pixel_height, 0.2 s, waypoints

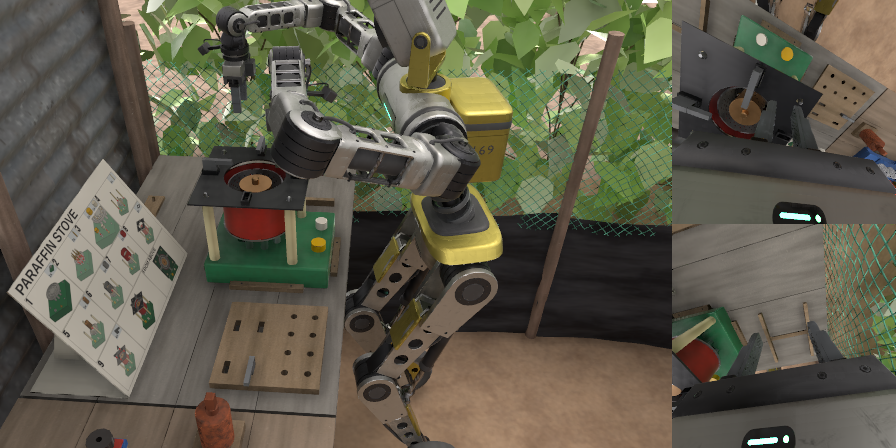R -244 711 1458, 0 100 0, 7 0 100, 64. L -90 659 1083, 0 100 0, 16 1 -99, 22. Base. Camera 947, 0 60 80, 100 0 0

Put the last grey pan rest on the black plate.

R240101236500499500500 L285175273500482500500
